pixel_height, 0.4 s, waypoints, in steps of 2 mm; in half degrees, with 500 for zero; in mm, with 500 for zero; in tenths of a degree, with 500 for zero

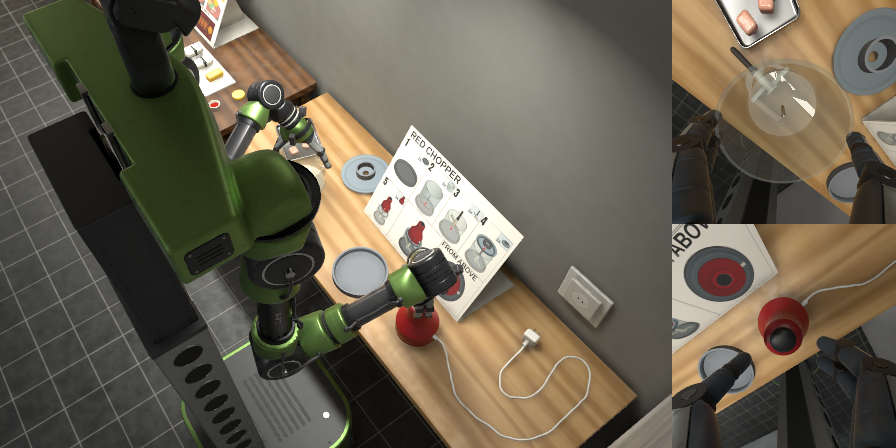R 141 1249 670, 0 100 0, 7 0 -100, 71, tips 0 -45 146, 12 44 147, -12 44 147. L -148 1271 1111, 0 100 0, 96 0 -27, 126, tips 0 78 143, 12 -74 146, -12 -73 146. Base. Camera 2217, -3 82 57, 100 4 0

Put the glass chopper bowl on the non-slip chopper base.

R418295484500500500501t500500500i500500500m500500500 L327195480501516500493t500461508i500532507m500532507 B500500500
